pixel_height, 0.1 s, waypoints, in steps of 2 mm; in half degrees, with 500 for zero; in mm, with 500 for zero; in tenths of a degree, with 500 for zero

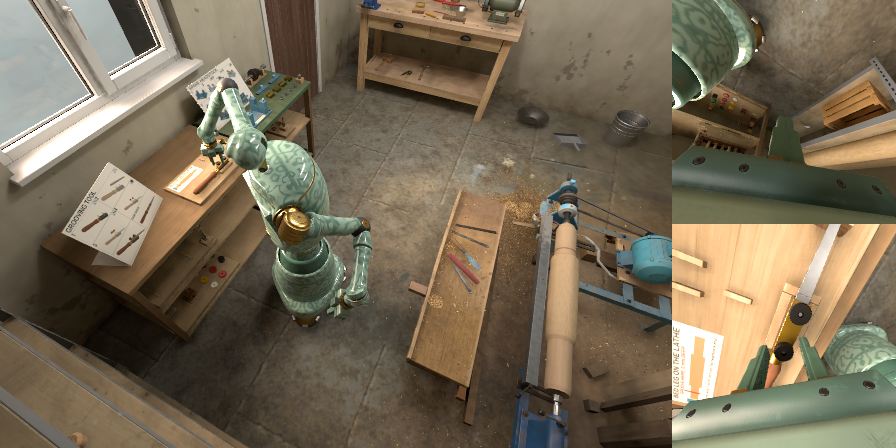R -666 1225 1362, 1 100 0, 99 -1 14, 42. L -25 1311 523, -51 86 1, -4 -1 -100, 0. Base. Camera 2059, 0 80 60, 100 0 0

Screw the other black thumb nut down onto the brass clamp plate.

R217162417499390500500 L329311374 B500500500
